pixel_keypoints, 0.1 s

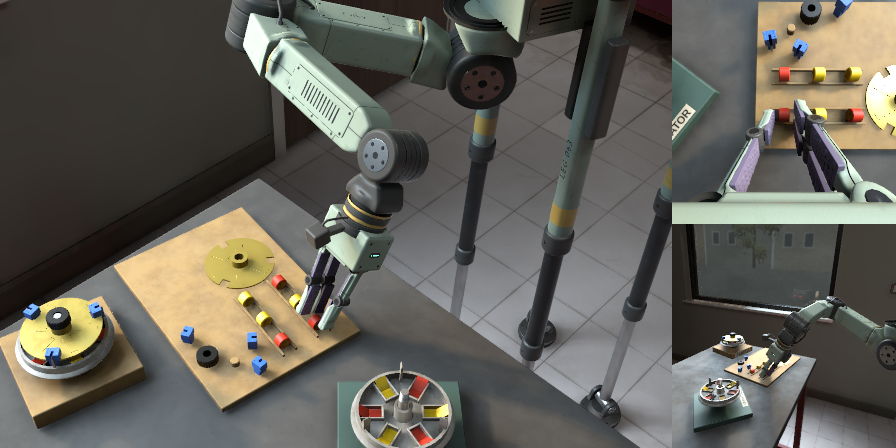R -20 119 1220, -38 84 40, -59 -55 60, 24. Base. Camera 1780, 0 -73 -68

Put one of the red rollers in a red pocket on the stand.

R518519500489633506481620494
